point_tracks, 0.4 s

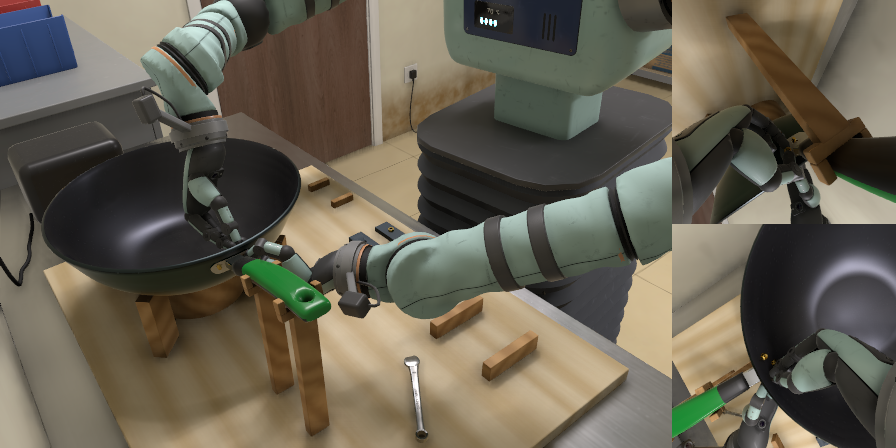R -115 19 669, 61 72 -32, -43 64 63, 0, tips 11 39 103, 18 41 105, 3 40 104. L -105 36 667, -88 -47 -2, 35 -61 -71, 1, tips 15 -28 91, 16 -46 92, 5 -36 62. Base. Camera 1397, -7 -83 -56
0: (176.1, 166.2, 0.707)
1: (235.5, 234.7, 0.663)
2: (229.9, 245.9, 0.675)
3: (0.011, 0.039, 0.103)
4: (0.018, 0.041, 0.105)
5: (0.003, 0.040, 0.104)
10: (336.0, 305.6, 0.670)
11: (243.5, 249.8, 0.660)
12: (239.2, 260.4, 0.674)
13: (0.015, -0.028, 0.091)
14: (0.016, -0.046, 0.092)
15: (0.005, -0.036, 0.062)
base: (0.000, 0.000, 0.000)

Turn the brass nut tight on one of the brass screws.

0: (177.0, 167.9, 0.707)
1: (236.6, 236.6, 0.662)
2: (230.9, 247.7, 0.675)
3: (0.014, 0.051, 0.098)
4: (0.016, 0.032, 0.101)
5: (0.004, 0.038, 0.103)
10: (317.3, 331.6, 0.669)
11: (247.9, 249.2, 0.664)
12: (235.7, 261.3, 0.668)
13: (0.016, -0.035, 0.088)
14: (0.017, -0.042, 0.090)
15: (0.005, -0.036, 0.058)
